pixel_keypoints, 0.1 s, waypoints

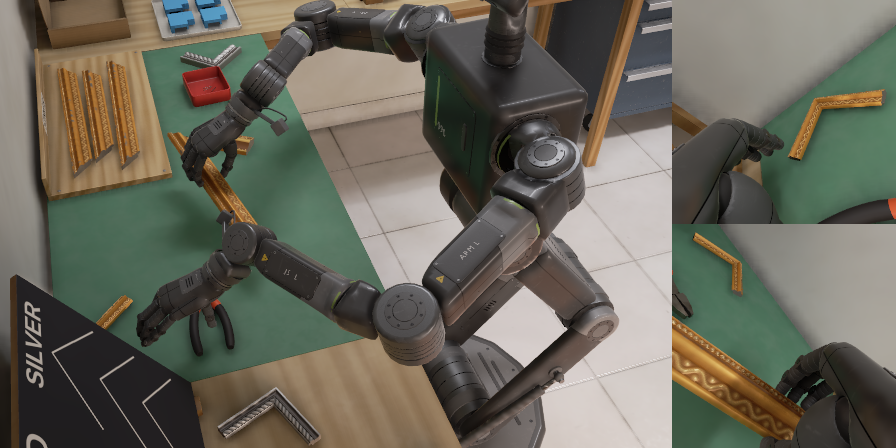R -254 -97 1563, -19 69 69, -81 29 -51, 40, tips 14 19 124, 21 73 125, 4 74 125, -13 73 122, -28 70 109. L -276 178 1340, -18 75 63, 94 -7 35, 96, tips 15 12 123, 20 -104 125, 4 -106 125, -12 -107 122, -28 -104 102. Base. Camera 1109, 0 -73 -69

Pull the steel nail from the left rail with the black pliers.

R380321499372382497352384499t501539486i500478494m500488497r501493498l500500500 L346576501375645500309655501t500500500i500498500m500501500r500500500l500499500 B500500500
